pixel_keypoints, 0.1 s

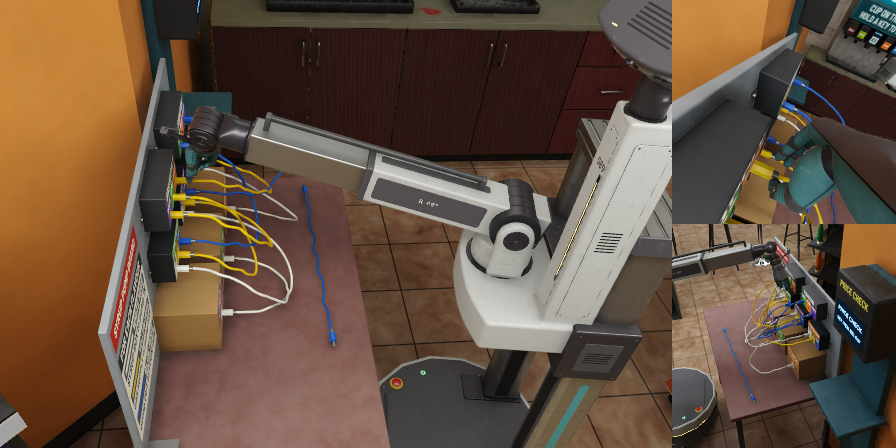R -369 -127 1542, -33 79 52, -2 -56 83, 23, tips 15 28 122, 24 67 123, 6 67 123, -9 32 79, -18 32 70. Base. Camera 2095, 6 -74 -66

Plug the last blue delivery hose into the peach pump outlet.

R383355506368422504373408508t500500500i500501500m500500500r500500500l500500501 B500500500
